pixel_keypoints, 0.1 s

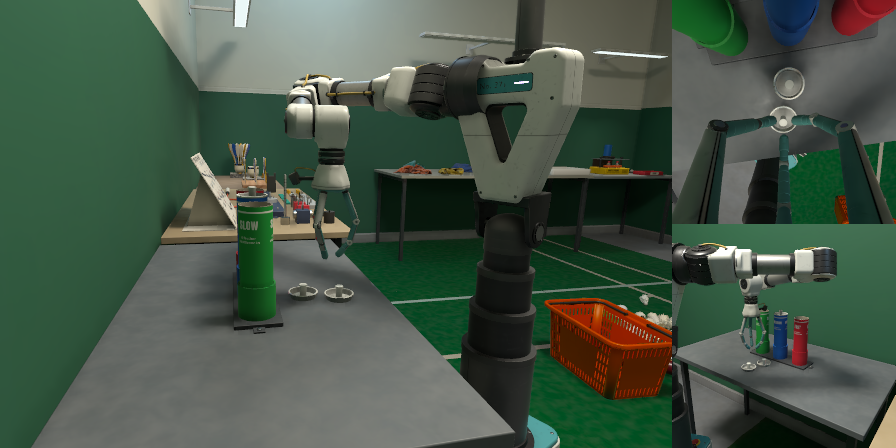R -16 65 999, -2 98 20, 43 -17 89, 27, tips 0 -20 199, 17 10 200, -17 10 199. Base. Camera 374, 2 -98 -20

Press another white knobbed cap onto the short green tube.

R501498512497577507505568515t500501500i499500500m500500500 B500500500
